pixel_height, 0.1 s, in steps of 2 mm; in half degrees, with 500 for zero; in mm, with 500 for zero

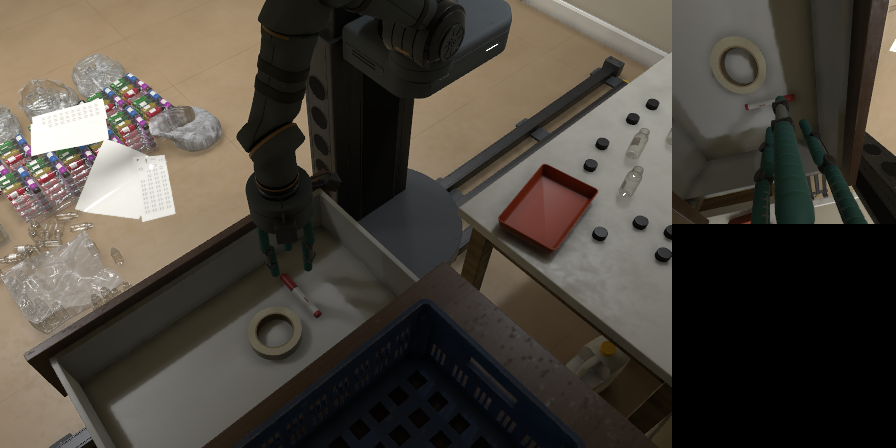R -107 852 582, -1 100 1, -94 -1 33, 51. Camera 1551, -2 79 61, 100 3 0

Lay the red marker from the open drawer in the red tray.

R290261346499500500500
